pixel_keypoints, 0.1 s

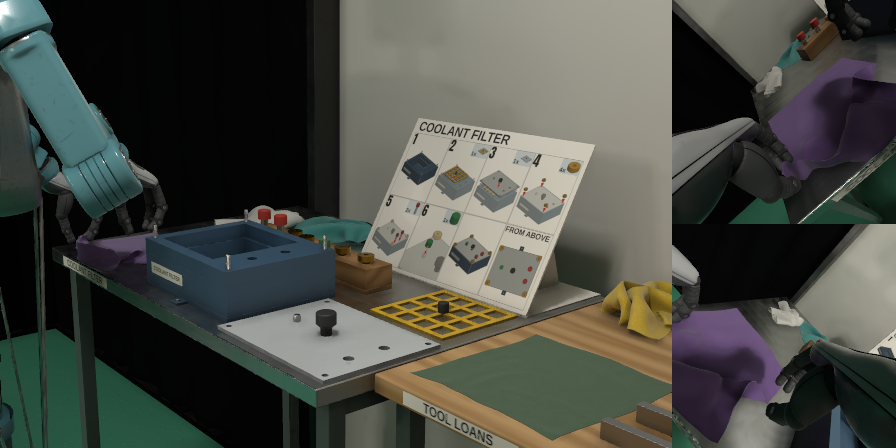R -369 3 1774, 0 97 24, 69 -17 70, 26, tips 15 26 124, 21 67 125, 4 67 125. L -520 23 1929, 0 97 24, -79 15 -59, 21, tips 15 -29 124, 21 -65 125, 4 -65 125. Base. Camera 511, 0 -97 -24

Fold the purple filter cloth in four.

R304406502295503501319497503t500497500i500503500m500503500 L242423499234512498257506500t500503500i500497500m500497500 B500500500
